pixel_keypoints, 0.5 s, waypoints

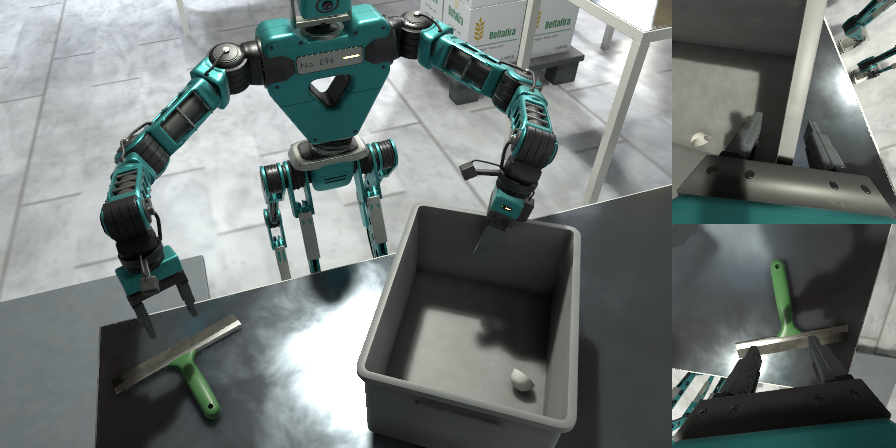R -287 164 969, 18 83 52, -82 42 -39, 66. L 282 35 1058, -25 79 56, 32 -48 82, 60. Camera 1671, -6 -74 -67

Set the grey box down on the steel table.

R311557500 L693390453665462455662490457
